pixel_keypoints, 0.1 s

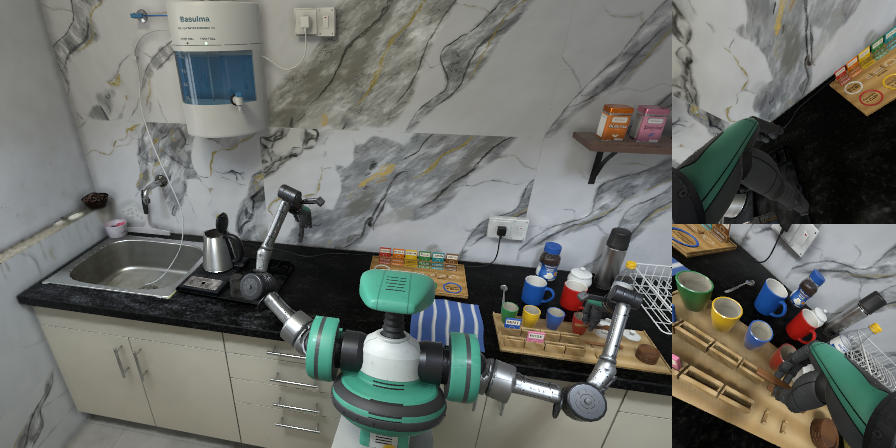R 843 337 1326, 2 90 44, 22 -44 87, 7, tips 15 36 124, 24 58 125, 6 59 125, -10 41 58, -21 41 53. L -118 31 1511, 1 89 45, -20 44 -88, 96, tips 15 12 123, 21 -106 124, 4 -106 125, -13 -107 122, -28 -104 102. Base. Camera 1010, -1 -89 -45

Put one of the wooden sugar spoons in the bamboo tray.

R741595527732640529732635523t501507498i499495499m501497499r500500500l500501499 L467467500 B500500500
